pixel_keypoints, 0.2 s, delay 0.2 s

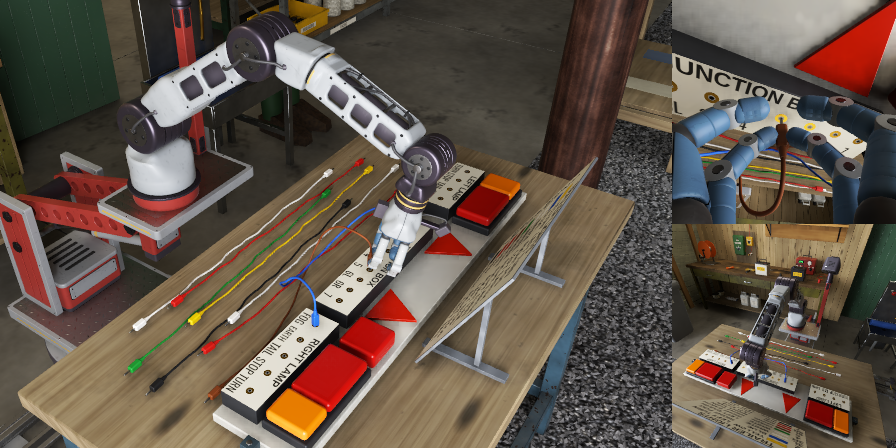R 90 74 1371, -28 74 61, -16 59 -79, 20, tips 18 -18 131, 18 18 131, -18 9 144, -18 -14 146. Base. Camera 1807, 1 -80 -60

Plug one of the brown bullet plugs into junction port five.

R564501511544560508543576512t500500500i500500500m500483491r500520491 B500500500
